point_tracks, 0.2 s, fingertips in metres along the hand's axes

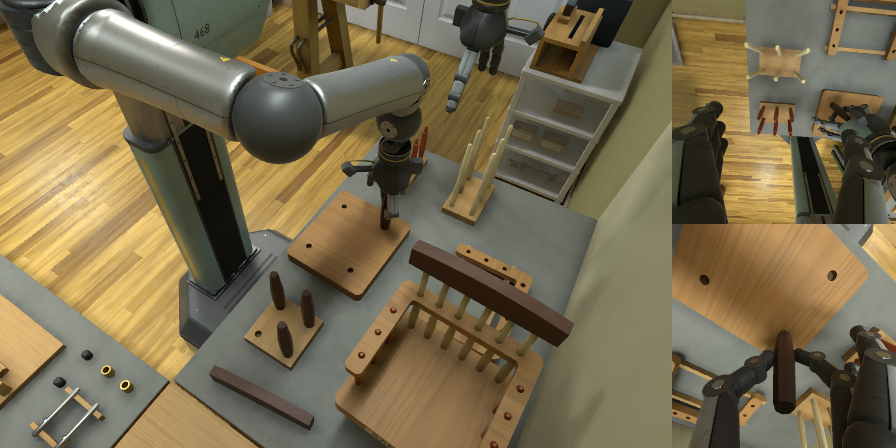R 107 -36 945, 0 61 79, -11 -79 61, 17, tips 0 -18 144, 23 78 145, 0 17 146, -23 78 145. L 250 -267 847, 0 61 79, -54 67 -52, 126, tips 0 76 145, 23 -74 147, 0 -74 147, -23 -74 147. Base. Camera 823, 0 -61 -79
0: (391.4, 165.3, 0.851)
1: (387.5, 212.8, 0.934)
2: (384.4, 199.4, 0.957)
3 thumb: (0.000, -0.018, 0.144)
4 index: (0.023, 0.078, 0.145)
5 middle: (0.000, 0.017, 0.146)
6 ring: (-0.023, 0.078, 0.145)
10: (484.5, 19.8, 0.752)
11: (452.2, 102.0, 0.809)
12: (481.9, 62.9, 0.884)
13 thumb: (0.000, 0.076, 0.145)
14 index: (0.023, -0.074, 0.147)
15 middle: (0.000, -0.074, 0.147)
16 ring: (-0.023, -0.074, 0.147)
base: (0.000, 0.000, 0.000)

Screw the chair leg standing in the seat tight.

0: (391.0, 166.2, 0.852)
1: (384.1, 210.3, 0.941)
2: (386.9, 202.7, 0.953)
3 thumb: (0.000, 0.013, 0.127)
5 middle: (0.000, -0.028, 0.114)
10: (484.1, 20.3, 0.752)
11: (451.9, 102.4, 0.809)
12: (481.7, 63.3, 0.885)
